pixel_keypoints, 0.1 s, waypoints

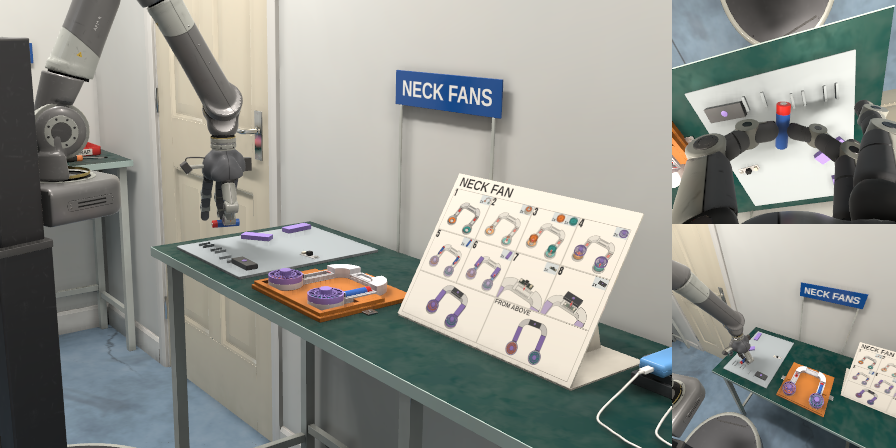R -261 -5 2062, 0 97 24, -33 -23 92, 10, tips 0 -19 158, 30 100 174, 0 14 160, -30 103 173. Camera 1378, 1 -97 -24

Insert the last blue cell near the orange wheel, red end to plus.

R406426479406503481408500477t500509495i500497502m500485491r500494503
